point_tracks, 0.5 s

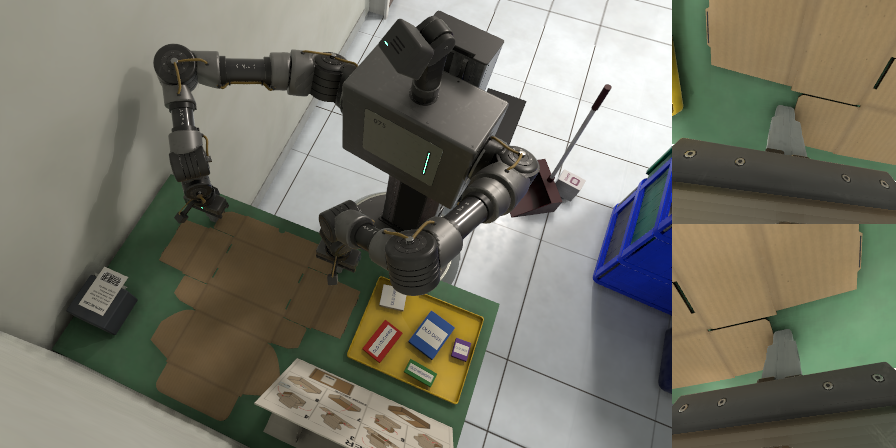R -360 -20 1457, 1 44 90, -92 -36 18, 0. L 8 123 1385, 1 44 90, -92 -35 18, 0. Base. Camera 1310, -1 -44 -90
0: (203.0, 196.5, 1.349)
1: (216.0, 217.5, 1.456)
2: (210.1, 215.1, 1.459)
10: (337.6, 250.0, 1.277)
11: (334.5, 265.5, 1.386)
12: (341.1, 268.2, 1.383)
base: (0.000, 0.000, 0.000)

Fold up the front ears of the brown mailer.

0: (203.7, 194.8, 1.335)
1: (216.9, 216.1, 1.441)
2: (210.8, 213.6, 1.445)
10: (335.6, 246.9, 1.265)
11: (332.5, 262.6, 1.375)
12: (339.1, 265.3, 1.372)
base: (0.000, 0.000, 0.001)
